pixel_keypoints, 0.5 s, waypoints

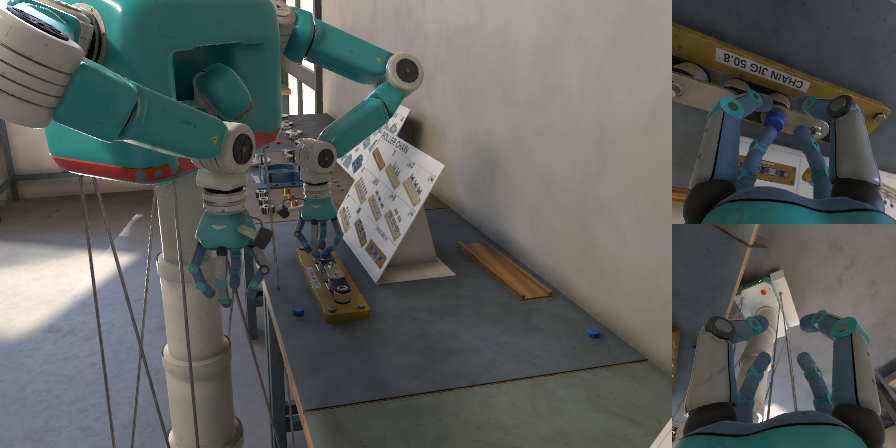R -154 97 903, 0 94 34, -100 -2 4, 44, tips 0 -29 123, 29 0 123, 0 29 123, -29 0 123. L -37 56 1391, 3 94 33, -98 -4 20, 30, tips 0 24 123, 24 0 123, 0 -20 118, -24 0 123. Base. Camera 597, -1 -94 -34

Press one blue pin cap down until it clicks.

R390481499416598499373596500t500500500i499500500m500499500r500500500 L486458452474536457499540450t500500500i501500500m500492508r500500500 B500500500
